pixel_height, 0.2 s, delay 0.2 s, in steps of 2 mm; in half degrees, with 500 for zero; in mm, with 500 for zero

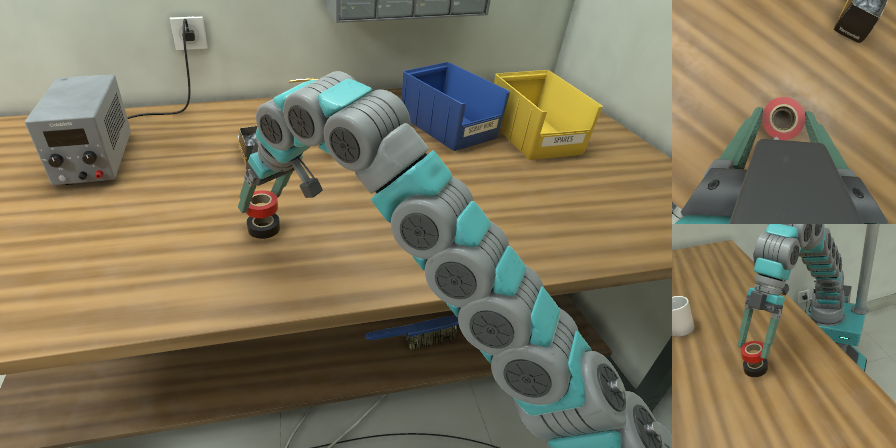R -138 499 723, -33 87 38, 75 0 66, 61. Camera 1328, 0 61 79, 100 0 0

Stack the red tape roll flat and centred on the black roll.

R261205406500500500491
